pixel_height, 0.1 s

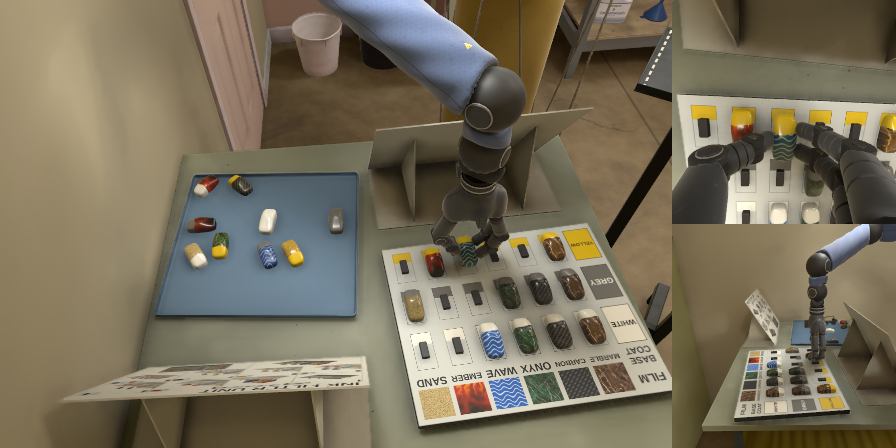R 207 816 569, 5 100 1, 99 -5 11, 23, tips 0 -23 176, 15 23 178, -15 23 178. Base. Camera 886, -5 79 61, 100 6 0

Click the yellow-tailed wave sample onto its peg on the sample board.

R466245067500500500485t500525489i500479492m500479492 B500500500
